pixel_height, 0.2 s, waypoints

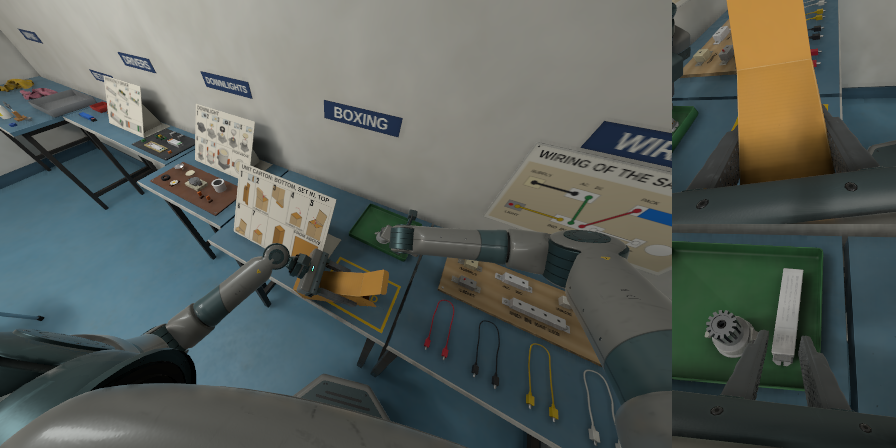R 248 703 511, 24 80 54, 83 12 -55, 37. L 56 653 293, 87 46 -19, -26 8 -96, 71. Base. Camera 753, 0 76 65, 100 0 0

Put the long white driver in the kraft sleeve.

R399243029501500500500 L353289100500500500491 B500500500
